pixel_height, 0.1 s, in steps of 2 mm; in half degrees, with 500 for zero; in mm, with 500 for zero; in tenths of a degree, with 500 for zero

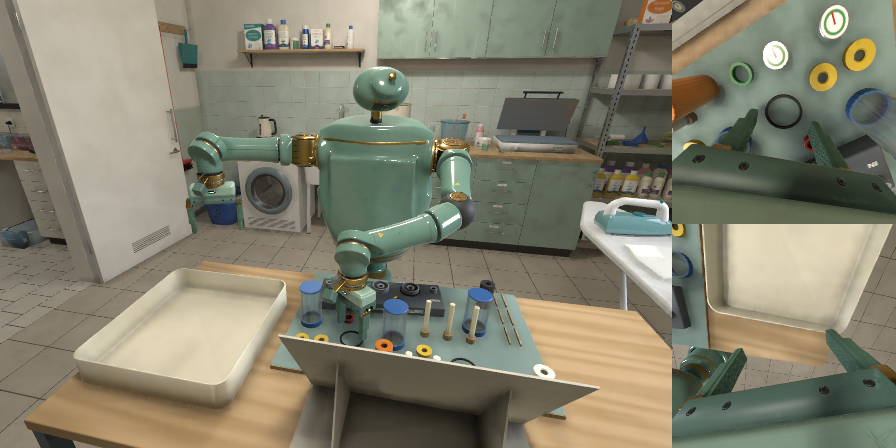R -325 388 875, -1 100 -1, -98 -1 -21, 110. L 39 565 679, 0 100 0, -62 0 79, 70. Base. Camera 1479, 0 40 92, 100 0 0

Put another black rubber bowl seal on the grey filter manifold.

R217226546 L350331448500500500500 B500500500
